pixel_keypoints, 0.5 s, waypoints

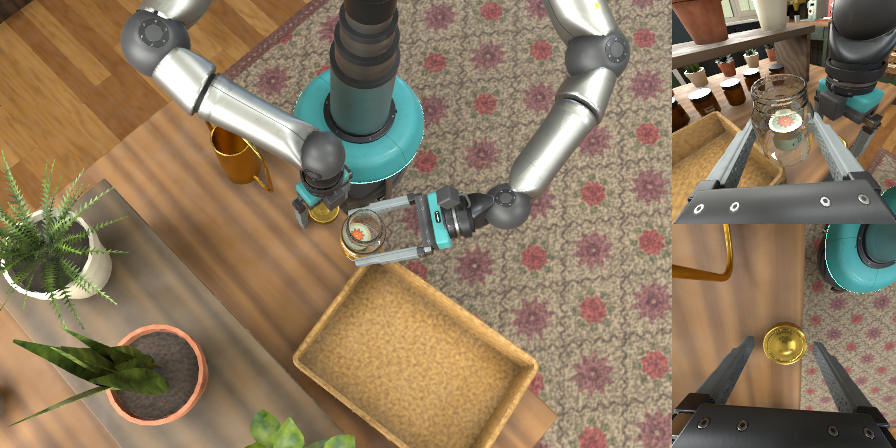R -23 -29 1024, -1 31 95, 79 -58 19, 80. L 38 21 886, -95 21 25, -13 -94 31, 68. Camera 985, 1 -30 -95

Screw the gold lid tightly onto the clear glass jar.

R487438504479484509496466498 L597495499519483497527553501
